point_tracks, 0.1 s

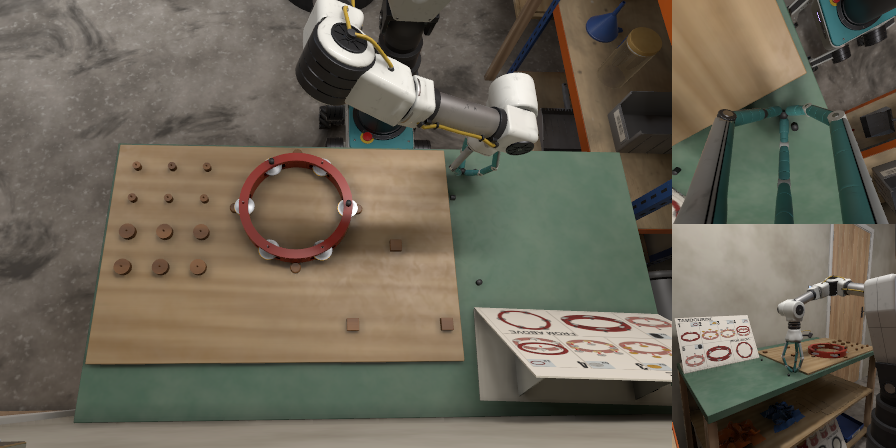R 306 -131 1124, -6 33 94, 84 -49 22, 8, tips 0 -10 199, 8 5 199, -10 6 199. Base. Camera 1020, 6 -33 -94
0: (479.2, 144.4, 1.011)
1: (457.3, 171.5, 1.121)
2: (466.4, 166.1, 1.127)
3: (0.000, -0.010, 0.199)
4: (0.008, 0.005, 0.199)
5: (-0.010, 0.006, 0.199)
base: (0.000, 0.000, 0.000)

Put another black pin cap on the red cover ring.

0: (484.9, 132.9, 0.967)
1: (462.9, 161.5, 1.077)
2: (469.6, 157.5, 1.082)
3: (0.000, -0.004, 0.197)
4: (0.000, 0.000, 0.196)
5: (-0.002, 0.001, 0.196)
